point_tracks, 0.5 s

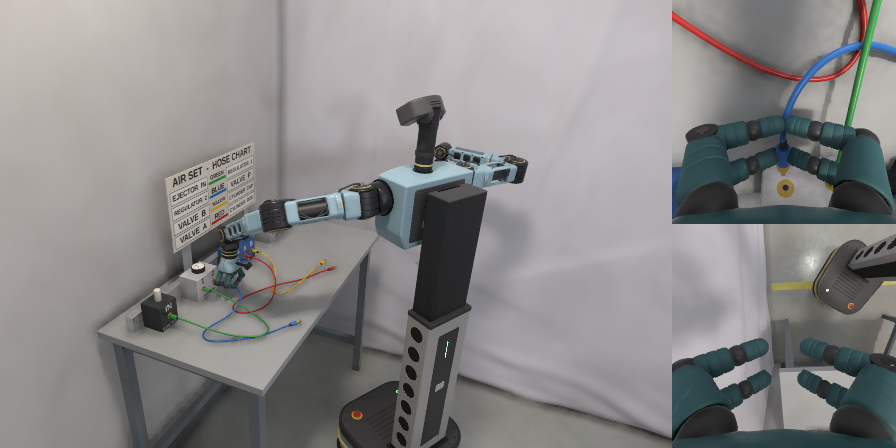R 450 -114 2044, -4 91 42, -41 37 -84, 26, tips 19 -21 109, 19 22 109, -19 21 109, -19 -21 109. L -395 242 1689, -7 94 34, -38 29 -88, 0, tips 18 7 107, 19 -7 106, -19 -12 106, -19 11 107. Base. Camera 971, 4 -91 -42
0: (438.6, 172.4, 1.994)
1: (436.0, 196.2, 2.064)
2: (433.7, 199.4, 2.025)
3: (0.019, -0.021, 0.109)
4: (0.019, 0.022, 0.109)
5: (-0.019, 0.021, 0.109)
6: (-0.019, -0.021, 0.109)
10: (228.8, 258.6, 1.648)
11: (227.4, 289.1, 1.680)
12: (230.5, 286.8, 1.698)
13: (0.018, 0.007, 0.107)
14: (0.019, -0.007, 0.106)
15: (-0.019, -0.012, 0.106)
16: (-0.019, 0.011, 0.107)
base: (0.000, 0.000, 0.000)

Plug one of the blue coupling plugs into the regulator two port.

3: (0.019, -0.022, 0.109)
4: (0.019, 0.021, 0.109)
10: (226.4, 258.2, 1.649)
11: (224.6, 288.6, 1.681)
12: (227.8, 286.4, 1.699)
13: (0.018, -0.005, 0.096)
14: (0.019, 0.011, 0.089)
15: (-0.019, 0.007, 0.090)
16: (-0.019, -0.008, 0.090)
